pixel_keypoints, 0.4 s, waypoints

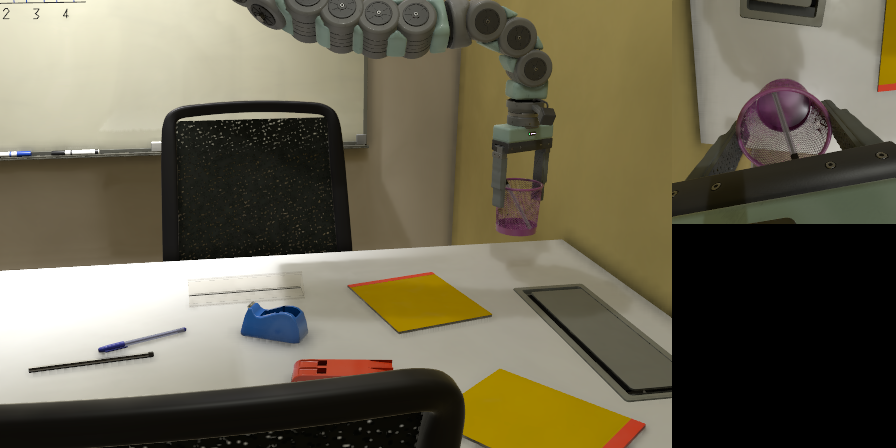R 357 -53 1455, 0 95 30, -88 15 -46, 89. Base. Camera 535, 0 -95 -31

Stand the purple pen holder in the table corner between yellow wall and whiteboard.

R684368500700453499659464501 B478540500
